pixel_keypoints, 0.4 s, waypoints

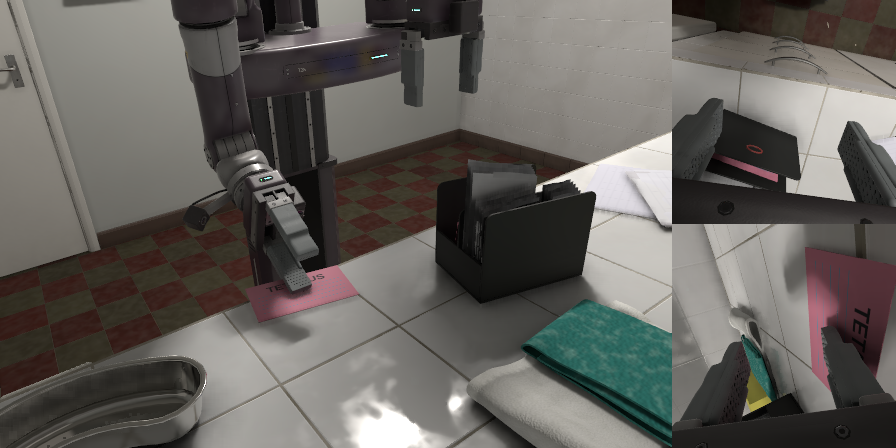R -43 51 609, 48 71 -52, -15 65 75, 59. L 148 -187 704, 6 89 45, 83 -30 47, 94. Camera 1332, -6 -89 -45

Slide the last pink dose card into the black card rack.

R380458516430500521430571515 L607160500
